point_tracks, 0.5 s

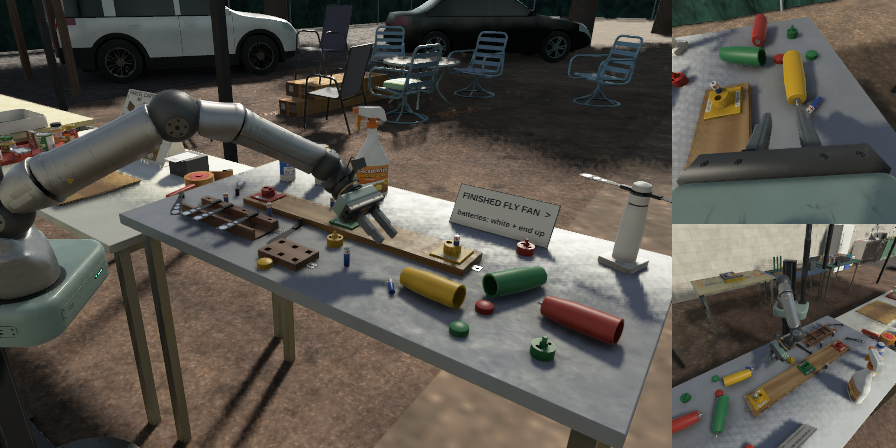R 108 24 1129, 60 73 -33, -71 29 -64, 34. Base. Camera 566, 0 -91 -41
0: (351.0, 194.9, 1.169)
1: (391.8, 230.2, 1.146)
2: (375.9, 237.6, 1.111)
base: (0.000, 0.000, 0.000)

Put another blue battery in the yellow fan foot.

0: (311.5, 197.2, 1.173)
1: (355.2, 228.1, 1.157)
2: (340.6, 236.3, 1.118)
base: (0.000, 0.000, 0.001)
